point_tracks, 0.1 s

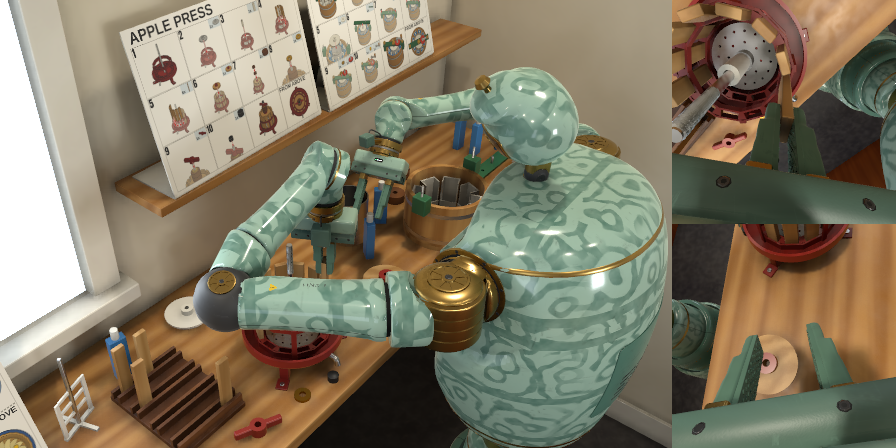R 68 -29 1514, -27 96 -4, -91 -25 32, 41. L -20 76 1300, 0 81 59, 99 10 -13, 9. Base. Camera 1057, 1 -81 -59
0: (382.2, 155.4, 1.518)
1: (380.2, 213.0, 1.504)
2: (353.7, 206.1, 1.523)
10: (323.5, 211.0, 1.230)
11: (331.6, 265.6, 1.298)
12: (316.0, 263.9, 1.302)
base: (0.000, 0.000, 0.000)

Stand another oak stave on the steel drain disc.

0: (382.1, 155.4, 1.518)
1: (380.1, 213.0, 1.504)
2: (353.6, 206.1, 1.523)
10: (323.5, 217.6, 1.238)
11: (329.0, 271.3, 1.308)
12: (318.3, 270.1, 1.310)
